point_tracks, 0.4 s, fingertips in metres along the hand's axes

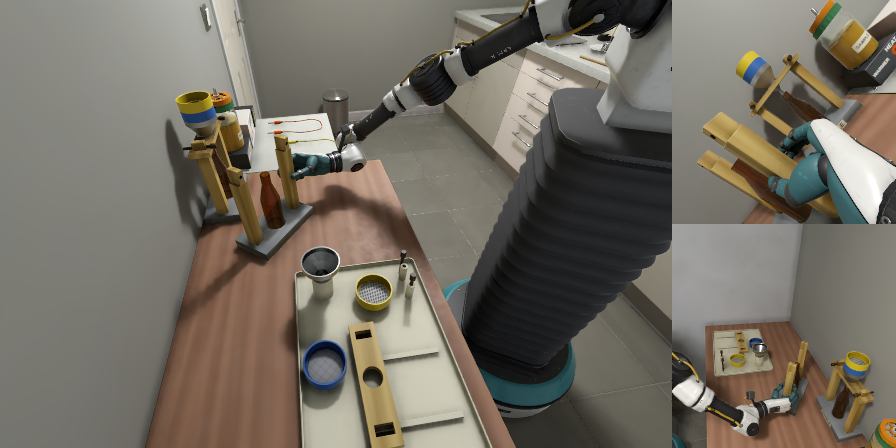R -134 -140 850, -50 58 -64, -86 -35 36, 26, tips 17 25 124, 23 66 126, 6 66 125, -10 43 56, -22 42 51. Base. Camera 619, -3 -72 -69
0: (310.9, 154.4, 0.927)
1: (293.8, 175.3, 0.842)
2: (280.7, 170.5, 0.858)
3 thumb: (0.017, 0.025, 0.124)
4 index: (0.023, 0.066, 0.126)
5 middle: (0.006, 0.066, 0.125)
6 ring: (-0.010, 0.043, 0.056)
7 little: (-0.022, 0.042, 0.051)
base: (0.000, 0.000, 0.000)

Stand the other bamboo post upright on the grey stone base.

0: (311.8, 155.9, 0.931)
1: (292.7, 176.0, 0.848)
2: (283.9, 172.8, 0.859)
3 thumb: (0.017, 0.066, 0.105)
4 index: (0.020, 0.043, 0.117)
5 middle: (0.005, 0.046, 0.116)
6 ring: (-0.011, 0.042, 0.056)
7 little: (-0.021, 0.042, 0.051)
